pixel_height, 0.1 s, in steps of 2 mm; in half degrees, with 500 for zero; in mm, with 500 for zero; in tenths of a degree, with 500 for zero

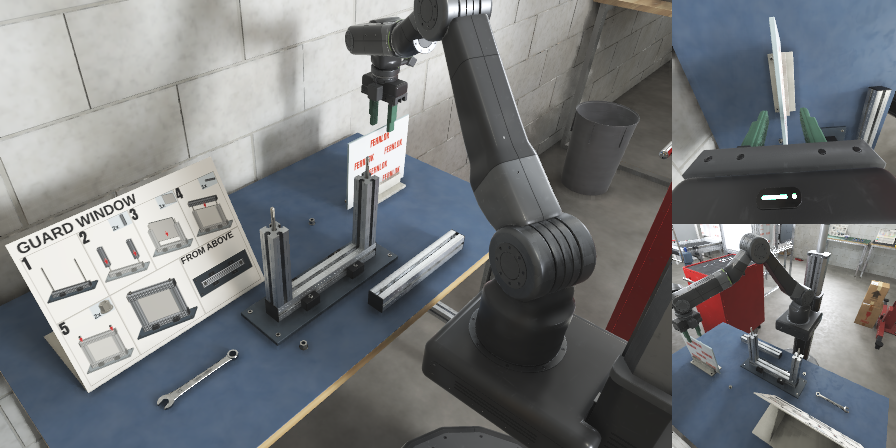R 122 629 1265, 0 100 0, 72 0 -70, 45. Base. Camera 1608, 0 60 80, 100 -1 0

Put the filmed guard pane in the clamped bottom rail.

R379131478500500500500 B500500500
